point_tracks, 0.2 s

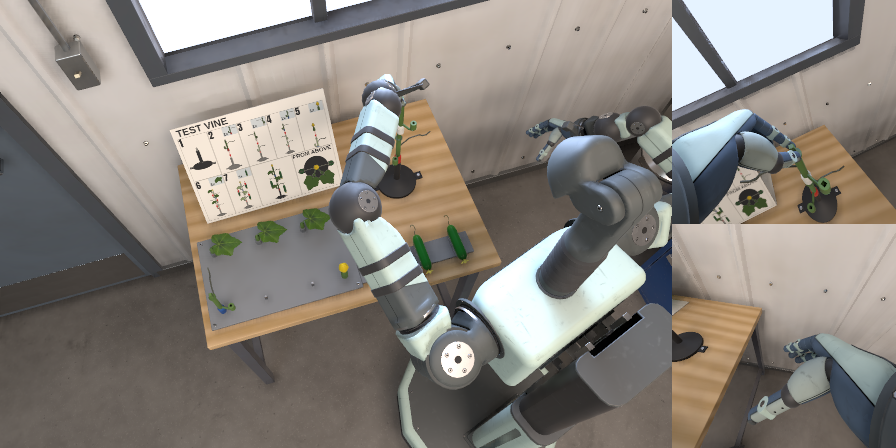R 521 -207 1401, -57 53 63, -1 -77 64, 81, tips 13 -10 103, 18 89 104, 3 90 105, -11 90 102. L 152 -293 1264, 51 26 82, 36 81 -47, 0, tips 13 -30 105, 14 -46 106, 6 -37 55, -8 -32 52. Base. Camera 2091, -7 -46 -89
0: (573.2, 113.7, 1.326)
1: (538.9, 157.1, 1.369)
2: (529.5, 131.1, 1.433)
3: (0.013, -0.010, 0.103)
4: (0.018, 0.089, 0.104)
5: (0.003, 0.090, 0.105)
6: (-0.011, 0.090, 0.102)
10: (376.8, 74.0, 1.165)
11: (401.4, 101.6, 1.259)
12: (397.9, 95.7, 1.269)
13: (0.013, -0.030, 0.105)
14: (0.014, -0.046, 0.106)
15: (0.006, -0.037, 0.055)
16: (-0.008, -0.032, 0.052)
base: (0.000, 0.000, 0.000)

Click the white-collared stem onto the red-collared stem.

10: (376.0, 74.6, 1.166)
11: (400.5, 101.4, 1.261)
12: (396.9, 95.5, 1.270)
13: (0.014, -0.042, 0.101)
14: (0.016, -0.034, 0.102)
16: (-0.008, -0.033, 0.051)
